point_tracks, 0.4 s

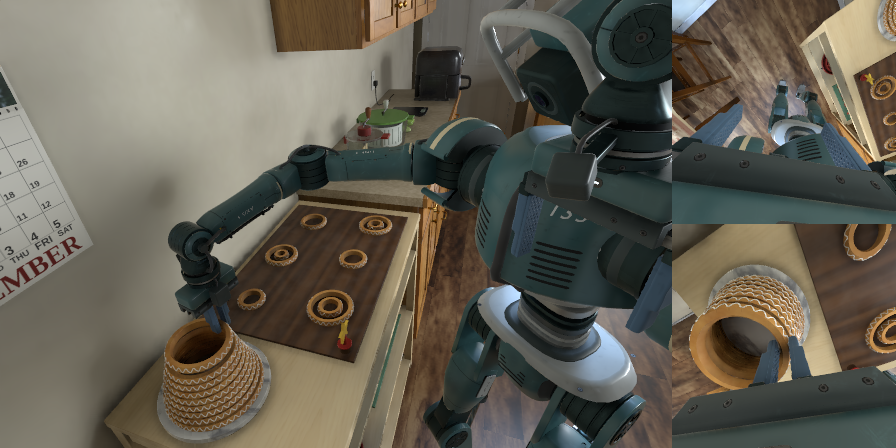R -242 207 774, 9 85 53, 53 -49 69, 16. L 228 49 352, 7 85 53, -43 -45 78, 110. Base. Camera 715, -7 -85 -53
0: (203.7, 277.9, 0.711)
1: (212.9, 327.6, 0.762)
2: (225.6, 316.2, 0.787)
10: (615.0, 155.9, 0.289)
11: (518.0, 240.9, 0.403)
12: (648.1, 319.0, 0.302)
base: (0.000, 0.000, 0.000)

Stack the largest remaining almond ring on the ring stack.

0: (204.8, 281.4, 0.714)
1: (211.1, 332.9, 0.761)
2: (229.1, 316.5, 0.796)
10: (615.1, 155.8, 0.289)
11: (518.1, 240.9, 0.403)
12: (648.2, 318.9, 0.302)
